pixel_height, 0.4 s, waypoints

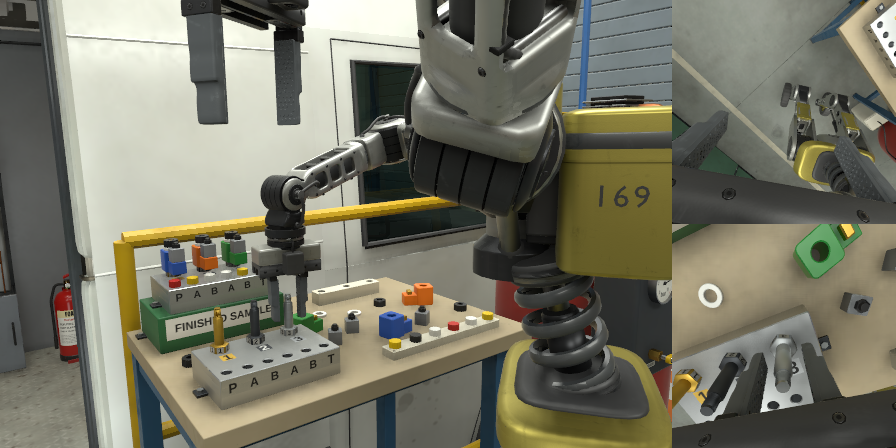R -91 306 883, 0 100 0, 91 0 42, 37. L -66 -21 442, 0 100 0, 37 0 93, 110. Base. Camera 391, 0 17 99, 100 2 0

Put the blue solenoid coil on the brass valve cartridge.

R294280138500485500516 L255109412 B500500500
